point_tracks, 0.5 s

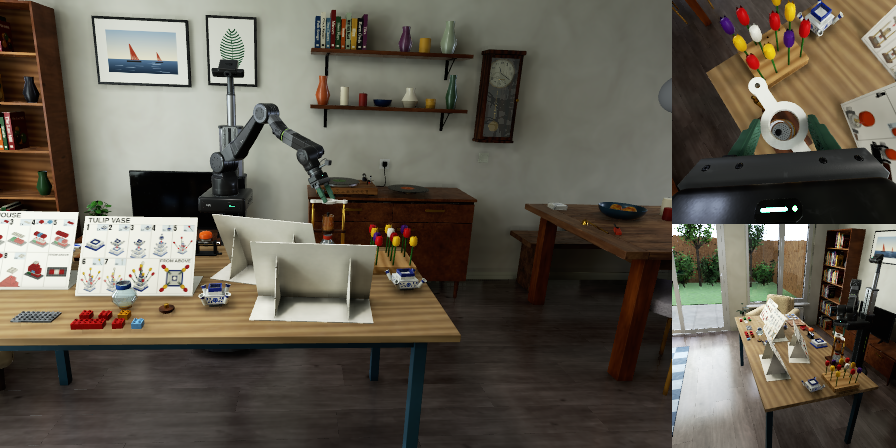R -34 -117 2082, 45 89 1, -44 23 -87, 67. Base. Camera 732, 3 -96 -27
0: (315.9, 174.4, 2.081)
1: (331.8, 196.0, 2.120)
2: (323.3, 199.4, 2.044)
base: (0.000, 0.000, 0.000)

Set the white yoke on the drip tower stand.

0: (315.4, 174.5, 2.086)
1: (330.9, 196.2, 2.121)
2: (323.4, 199.2, 2.054)
